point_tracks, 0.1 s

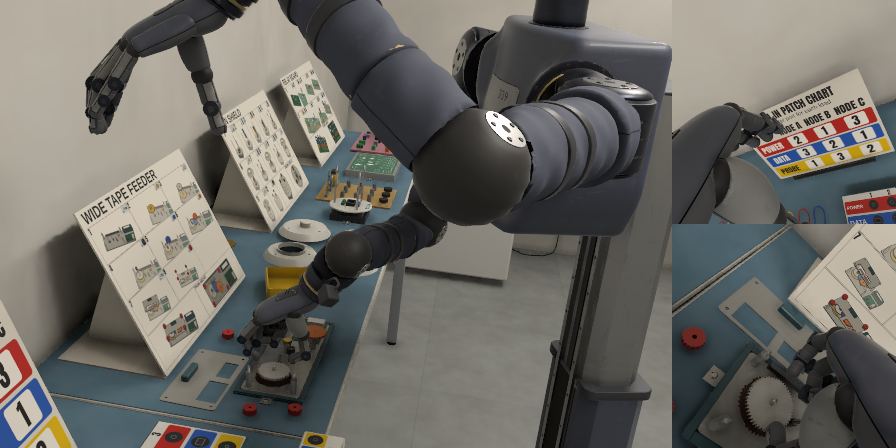R -100 224 1277, -7 93 35, -99 -10 6, 28, tips 15 17 109, 15 77 112, 6 44 73, -10 40 65, -21 39 59. L -182 -107 815, -7 93 35, 99 3 12, 96, tips 15 12 123, 21 -106 124, 4 -106 125, -13 -107 122, -28 -104 102. Base. Camera 699, 7 -93 -35
0: (277.0, 293.8, 1.235)
1: (288.3, 362.0, 1.276)
2: (258.9, 358.7, 1.279)
3: (0.015, 0.017, 0.109)
4: (0.015, 0.077, 0.112)
5: (0.006, 0.044, 0.073)
6: (-0.010, 0.040, 0.065)
7: (-0.021, 0.039, 0.059)
10: (159.0, 0.7, 0.773)
11: (216.2, 122.7, 0.822)
12: (102.3, 117.5, 0.807)
13: (0.015, 0.012, 0.123)
14: (0.021, -0.106, 0.124)
15: (0.004, -0.106, 0.125)
16: (-0.013, -0.107, 0.122)
17: (-0.028, -0.104, 0.102)
base: (0.000, 0.000, 0.000)

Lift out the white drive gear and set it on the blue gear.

0: (277.1, 294.2, 1.237)
1: (289.9, 362.5, 1.277)
2: (257.5, 358.9, 1.280)
3: (0.015, 0.013, 0.109)
4: (0.015, 0.080, 0.110)
5: (0.006, 0.044, 0.074)
6: (-0.010, 0.040, 0.067)
7: (-0.021, 0.039, 0.060)
10: (159.5, 0.6, 0.773)
11: (216.3, 122.7, 0.822)
12: (102.4, 117.2, 0.808)
